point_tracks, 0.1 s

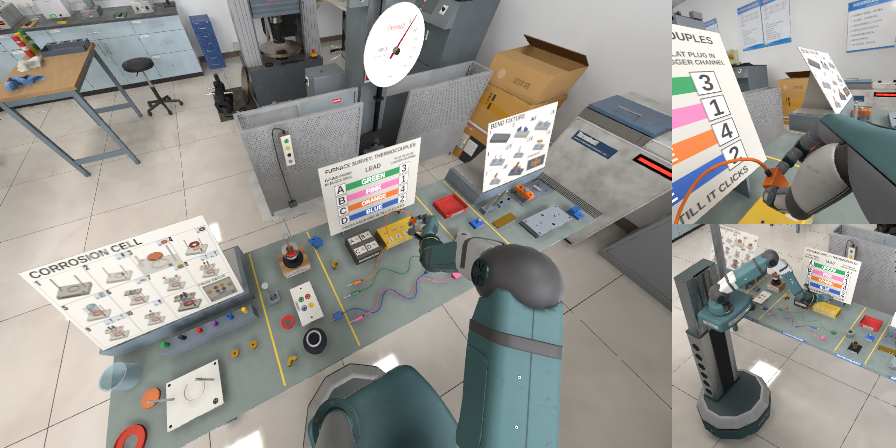R 304 -13 872, -34 -20 92, 79 -59 17, 9, tips 14 30 124, 15 63 125, 7 45 63. Base. Head 65 55. Camera 848, 0 -57 -82
0: (436.4, 226.2, 0.762)
1: (410.5, 221.9, 0.870)
2: (415.9, 217.6, 0.875)
3: (0.014, 0.030, 0.124)
4: (0.015, 0.063, 0.125)
5: (0.007, 0.045, 0.063)
base: (0.000, 0.000, 0.000)
head: (1.135, 0.960)

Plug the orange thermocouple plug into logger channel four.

0: (437.7, 229.5, 0.799)
1: (412.9, 218.4, 0.898)
2: (416.9, 216.2, 0.902)
3: (0.016, 0.049, 0.118)
4: (0.018, 0.045, 0.119)
